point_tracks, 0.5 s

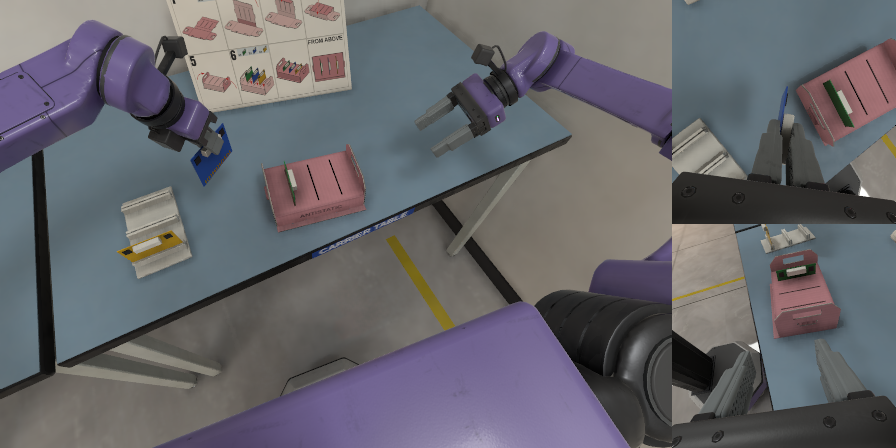R 183 -171 624, -78 49 38, -29 -83 48, 64. L -221 -142 564, 13 15 98, 93 32 -18, 11. Base. Head -20 60. Camera 615, 0 -50 -87
0: (489.2, 95.2, 0.578)
1: (439.2, 150.6, 0.604)
2: (420.4, 120.1, 0.644)
10: (164.6, 107.7, 0.447)
11: (217.0, 144.6, 0.561)
12: (201.6, 139.7, 0.567)
base: (0.000, 0.000, 0.000)
head: (-0.349, 1.052)

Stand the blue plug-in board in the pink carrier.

0: (489.3, 95.0, 0.578)
1: (439.2, 150.4, 0.603)
2: (420.5, 120.0, 0.643)
10: (246.6, 104.9, 0.450)
11: (269.4, 140.2, 0.569)
12: (258.1, 140.7, 0.568)
